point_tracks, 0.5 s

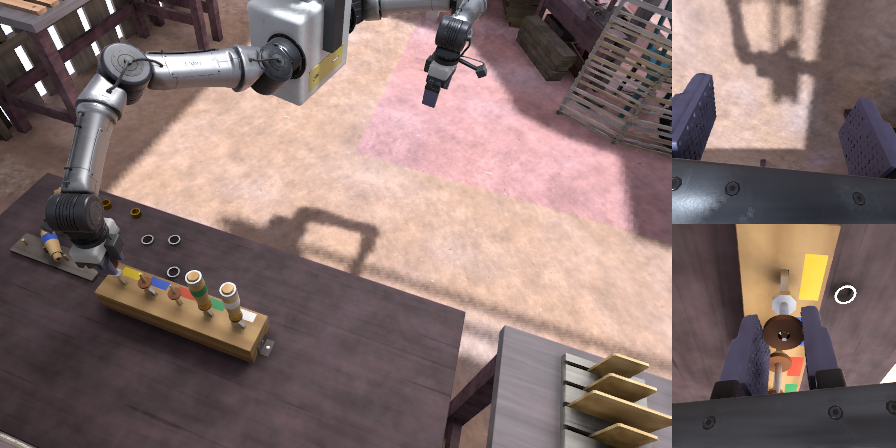R -495 84 929, -5 61 79, 8 -79 61, 27. L 286 -376 1210, -6 61 79, -49 67 -56, 94. Base. Camera 983, 6 -61 -79
0: (86.4, 228.9, 0.834)
1: (104.6, 270.7, 0.915)
2: (113.2, 252.6, 0.944)
10: (446.4, 52.3, 1.116)
11: (427.6, 101.5, 1.179)
12: (442.2, 81.8, 1.242)
base: (0.000, 0.000, 0.000)

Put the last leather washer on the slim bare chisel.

0: (92.5, 238.1, 0.859)
1: (108.3, 281.2, 0.935)
2: (119.3, 257.2, 0.973)
